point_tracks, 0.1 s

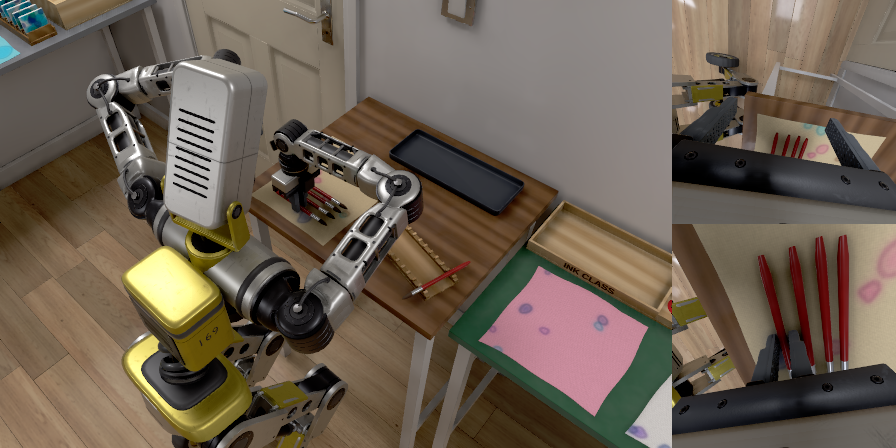R -89 -48 1366, 3 66 75, 67 -57 47, 14. L -234 -201 1377, 3 66 75, 69 -56 46, 110. Base. Camera 1004, -3 -66 -75
0: (294.2, 166.6, 1.276)
1: (293.4, 206.9, 1.358)
2: (303.2, 199.3, 1.374)
10: (230.6, 100.1, 1.287)
11: (259.1, 127.8, 1.407)
12: (218.1, 153.9, 1.347)
base: (0.000, 0.000, 0.000)

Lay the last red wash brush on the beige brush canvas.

0: (294.4, 166.5, 1.276)
1: (292.1, 208.0, 1.356)
2: (304.8, 198.1, 1.377)
10: (230.7, 100.1, 1.287)
11: (259.1, 127.8, 1.407)
12: (218.1, 153.9, 1.347)
